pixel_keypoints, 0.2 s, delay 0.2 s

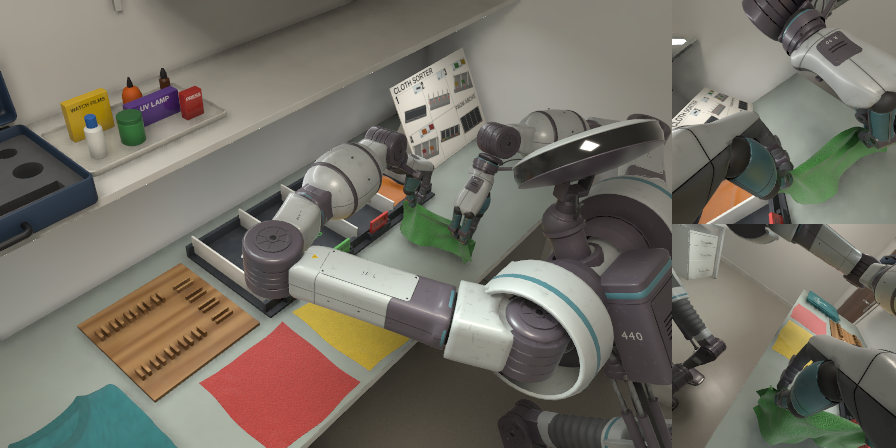R 335 27 1604, -2 78 63, -67 46 -59, 0, tips 25 56 152, 30 76 153, 5 62 155. L 209 -64 1662, 1 75 66, -66 50 -56, 0, tips 22 -51 152, 30 -67 155, 6 -62 153. Base. Camera 1131, 2 -78 -63

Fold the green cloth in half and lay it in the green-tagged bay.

R632470503t499522490i500489496m502491495 L577418502572475502576470502t503479491i499517493m500507497 B500500500
